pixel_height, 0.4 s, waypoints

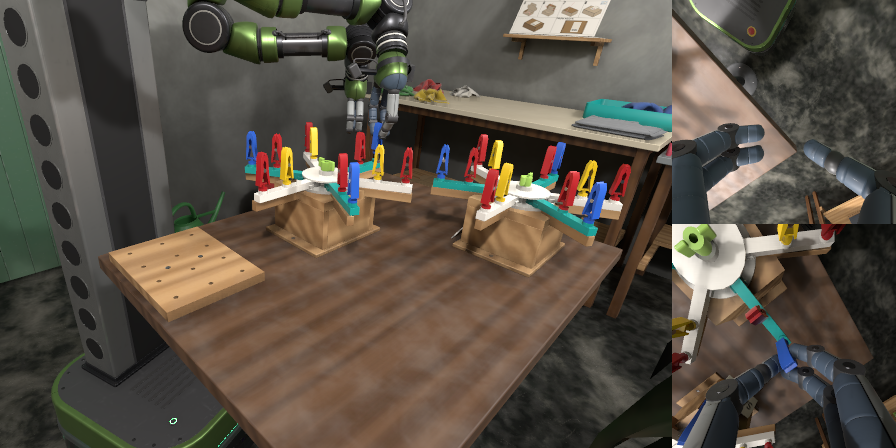R 104 183 866, -5 100 8, -23 -9 97, 0, tips 0 -8 145, 12 14 147, -12 3 145. L 58 247 1130, 0 100 0, -1 0 100, 37, tips 0 28 130, 12 -27 131, -12 -26 131. Base. Camera 354, 2 42 91, 100 -5 0

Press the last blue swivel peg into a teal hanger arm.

R380134162501500499500t500508496i500487495m500499499 L352131107500500500501t500500500i500500500m500500500 B500500500
